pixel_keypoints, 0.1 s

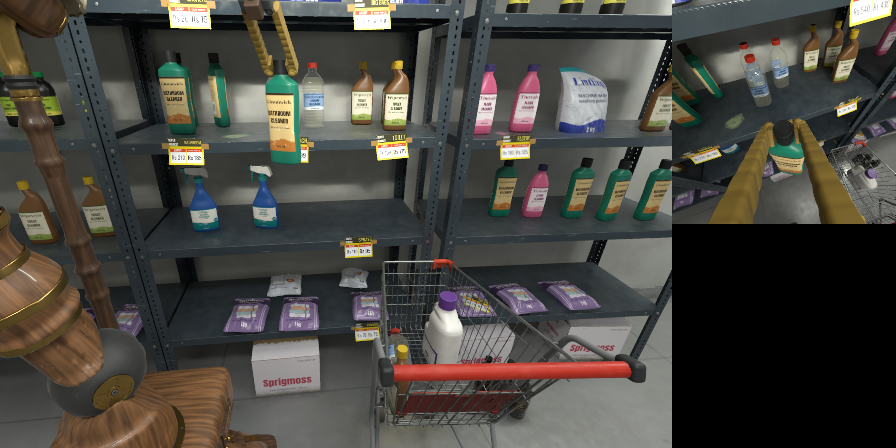R -147 -420 892, 9 28 96, 99 4 -11, 36. Camera 1439, 0 -91 -42

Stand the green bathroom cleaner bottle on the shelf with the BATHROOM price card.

R419194520420250514437250522
